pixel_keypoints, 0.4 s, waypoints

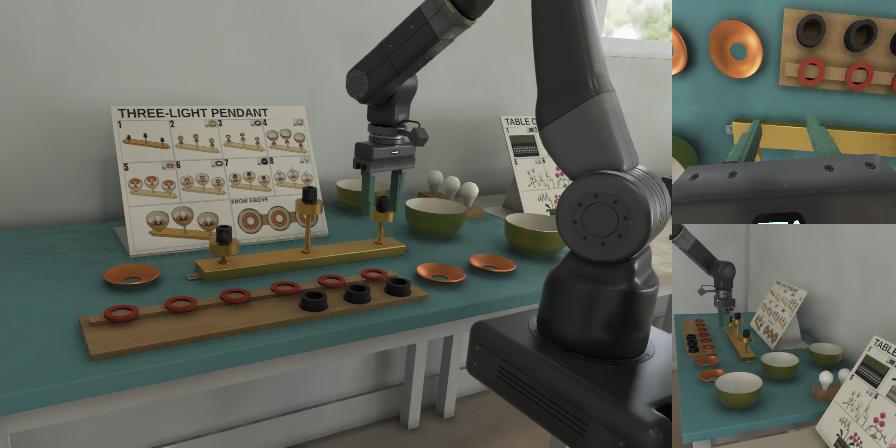R 83 -31 1126, -5 96 29, -78 14 -60, 56. Base. Camera 416, 6 -96 -29

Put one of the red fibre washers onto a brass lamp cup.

R543452456554546457521557455 B500500500
